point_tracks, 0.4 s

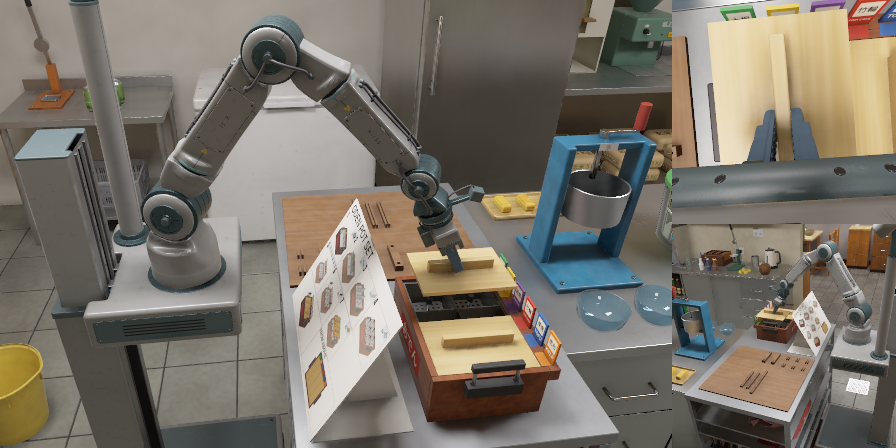R 250 81 1150, 40 75 52, 13 52 -85, 13. Base. Camera 859, 1 -85 -52
0: (437.0, 218.3, 1.088)
1: (452.3, 257.3, 1.164)
2: (457.3, 266.5, 1.136)
base: (0.000, 0.000, 0.000)

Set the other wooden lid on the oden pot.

0: (433.5, 236.2, 1.097)
1: (449.7, 275.6, 1.168)
2: (452.6, 281.3, 1.151)
